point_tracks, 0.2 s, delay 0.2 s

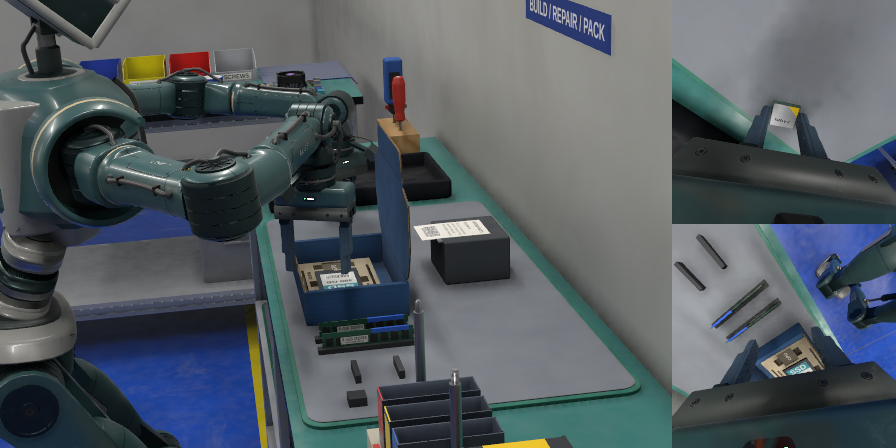R -26 58 1651, 5 95 31, -96 -4 27, 73. L 8 -24 2209, 4 95 32, -77 23 -59, 37. Base. Camera 684, -6 -95 -31
0: (312.7, 184.1, 1.614)
1: (347.6, 263.8, 1.639)
2: (286.9, 260.7, 1.664)
10: (336.6, 152.0, 2.172)
11: (327.7, 214.1, 2.193)
12: (349.8, 207.8, 2.226)
base: (0.000, 0.000, 0.000)

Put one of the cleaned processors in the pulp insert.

0: (312.7, 184.1, 1.614)
1: (347.6, 263.8, 1.638)
2: (286.9, 260.7, 1.664)
10: (331.7, 138.8, 2.131)
11: (322.8, 201.6, 2.156)
12: (345.8, 196.4, 2.182)
